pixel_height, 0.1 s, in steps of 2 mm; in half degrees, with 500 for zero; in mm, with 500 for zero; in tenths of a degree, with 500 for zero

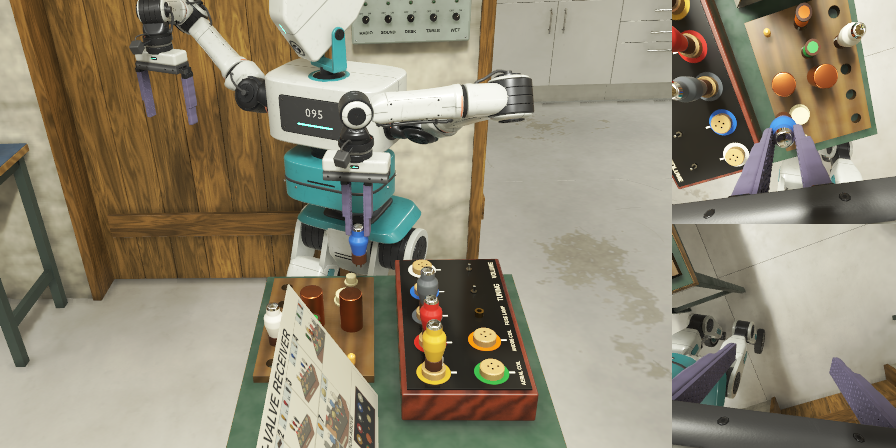R -443 579 1598, 0 100 0, -87 0 49, 128. L 14 698 1198, -1 100 0, -98 -1 20, 27. Base. Camera 1724, -2 50 87, 100 5 0

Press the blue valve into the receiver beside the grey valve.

R171114573500500500500 L380225518499519499473 B500500500
